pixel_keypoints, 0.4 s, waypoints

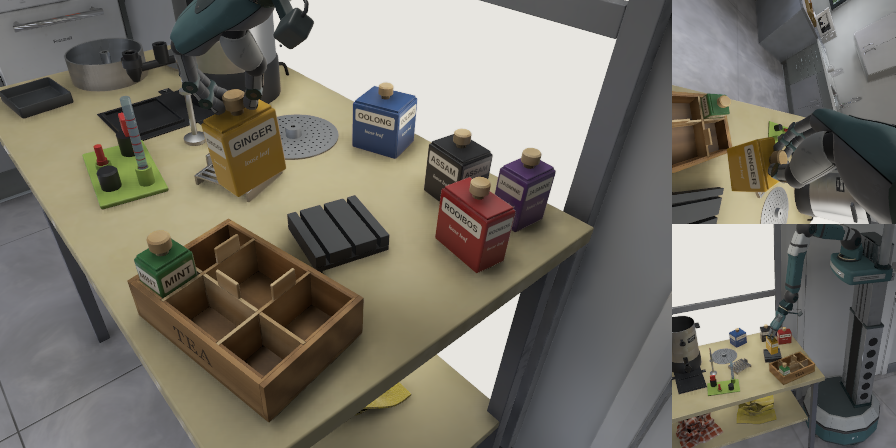R -106 -132 569, 11 53 84, -98 -8 18, 17, tips 15 31 124, 24 63 125, 7 63 125. Camera 473, -1 -79 -62

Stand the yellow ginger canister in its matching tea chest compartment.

R309192425366344445345344437t500511497i499495499m500494498
